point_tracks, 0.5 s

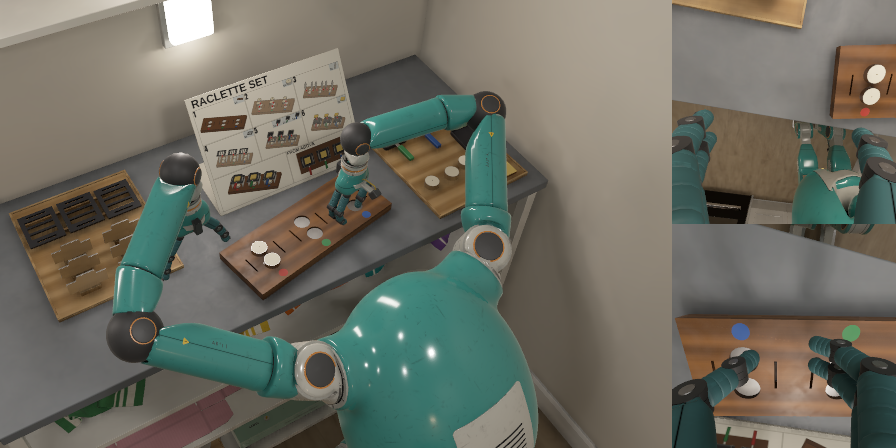R 32 -34 1807, -6 64 77, -68 54 -50, 46, tips 0 -32 145, 12 31 147, -12 31 147. L -288 59 1528, -4 64 76, 78 -46 43, 126, tips 0 75 145, 12 -74 147, -12 -74 147. Base. Camera 1431, 4 -65 -76
0: (352.0, 174.5, 1.715)
1: (357.4, 201.6, 1.823)
2: (338.9, 216.3, 1.790)
3: (0.000, -0.032, 0.145)
4: (0.012, 0.031, 0.147)
5: (-0.012, 0.031, 0.147)
10: (186.5, 213.4, 1.436)
11: (223.4, 235.3, 1.559)
12: (161.5, 269.4, 1.497)
13: (0.000, 0.075, 0.145)
14: (0.012, -0.074, 0.147)
15: (-0.012, -0.074, 0.147)
base: (0.000, 0.000, 0.000)

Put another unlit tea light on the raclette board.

0: (393.3, 154.3, 1.763)
1: (395.5, 181.0, 1.873)
2: (380.4, 196.6, 1.837)
10: (186.7, 213.3, 1.436)
11: (223.5, 235.3, 1.559)
12: (161.6, 269.4, 1.497)
